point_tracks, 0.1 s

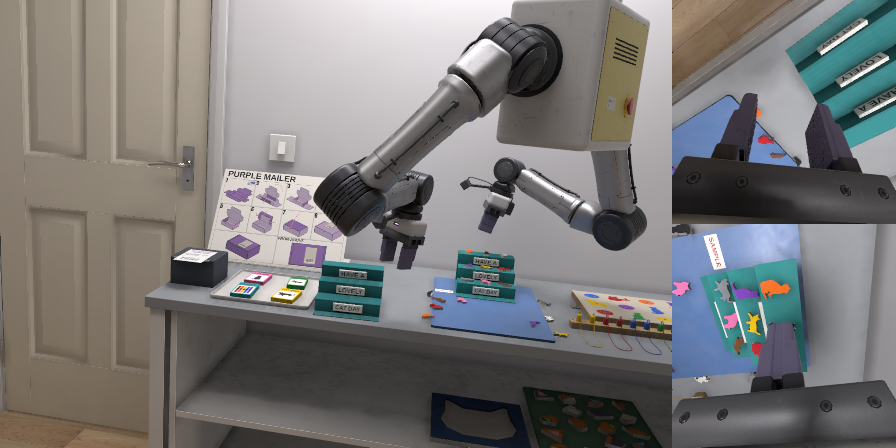R 430 10 1740, -34 92 21, 14 -17 97, 0. L 138 83 1393, -20 96 20, -62 -28 74, 47. Base. Camera 1250, 7 -98 -19
0: (501.5, 187.7, 1.715)
1: (485.1, 227.1, 1.731)
2: (484.5, 225.9, 1.750)
10: (406.8, 208.6, 1.370)
11: (385.0, 254.3, 1.418)
12: (405.2, 263.8, 1.368)
base: (0.000, 0.000, 0.000)

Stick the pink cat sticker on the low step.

0: (501.4, 187.5, 1.715)
1: (485.1, 227.0, 1.730)
2: (484.4, 225.7, 1.751)
10: (396.4, 202.9, 1.402)
11: (376.8, 250.2, 1.439)
12: (402.6, 256.3, 1.407)
